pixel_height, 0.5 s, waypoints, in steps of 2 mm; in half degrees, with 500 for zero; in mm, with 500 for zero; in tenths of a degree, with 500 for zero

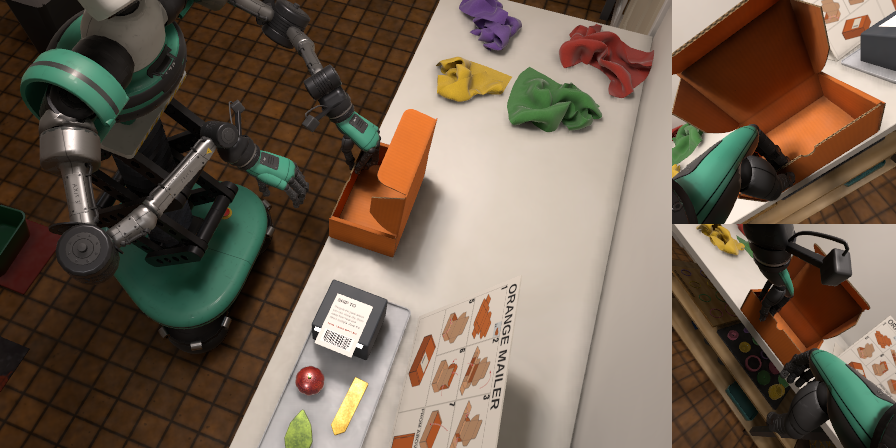R -116 1184 835, 1 100 -5, 100 -2 -5, 52, tips 15 14 125, 21 80 125, 4 80 126, -12 81 122, -28 83 109. L 52 1214 924, -6 99 -12, -92 -1 40, 0, tips 15 -36 124, 21 -49 125, 4 -50 123, -13 -48 122, -28 -49 110. Base. Camera 2073, 0 84 54, 100 0 0

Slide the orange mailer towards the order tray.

R281191444t500500500i500500500m500500500r500500500 L367185429499496500500t502481493i499509496m500500500r501503498l500500500 B500500500
